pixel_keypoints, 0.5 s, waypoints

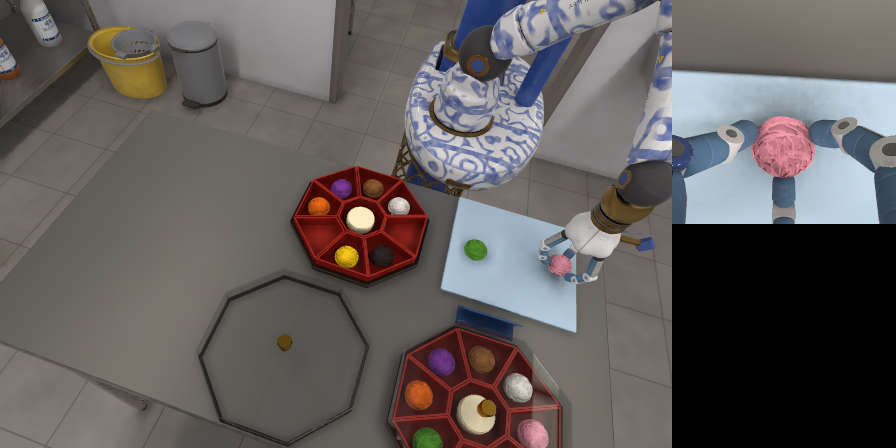R 463 79 851, -7 57 82, -70 55 -45, 42, tips 0 -30 147, 25 15 147, -25 14 147. Base. Camera 757, 7 -56 -83

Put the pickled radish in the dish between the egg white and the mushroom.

R734480464706523464695543471t500505498i493496498m507496498 B500500500
